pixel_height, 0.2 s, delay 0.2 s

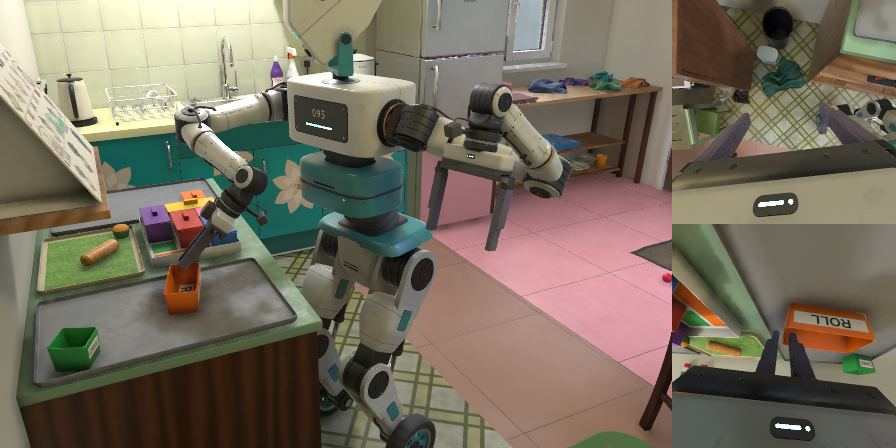R -376 609 1234, -66 74 -12, 17 0 -98, 19. L 234 454 1020, -19 97 -18, -68 0 73, 128. Base. Camera 675, -1 39 92, 100 2 0

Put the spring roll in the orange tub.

R172242101475521488500 L459233221 B500500500
